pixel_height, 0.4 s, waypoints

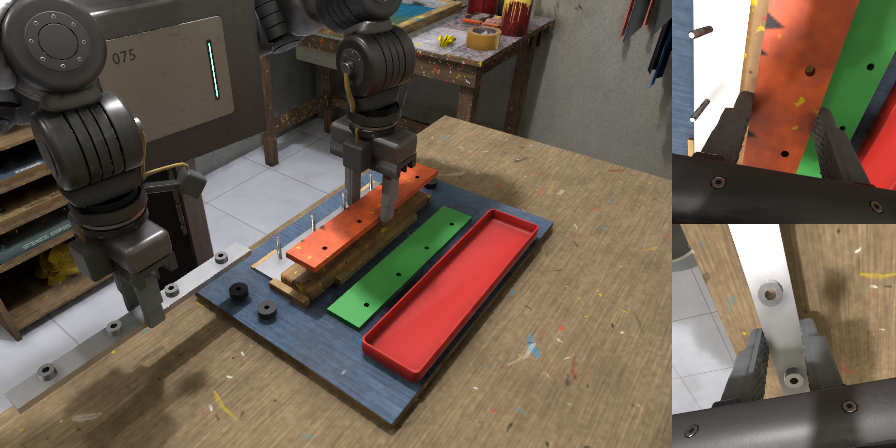R -223 416 415, 0 100 0, 78 0 -63, 27. L 42 418 618, -1 100 0, 77 1 -64, 49. Camera 507, -1 59 81, 100 2 0

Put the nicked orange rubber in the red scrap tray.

R143306091500500500473 L445242078499500499490
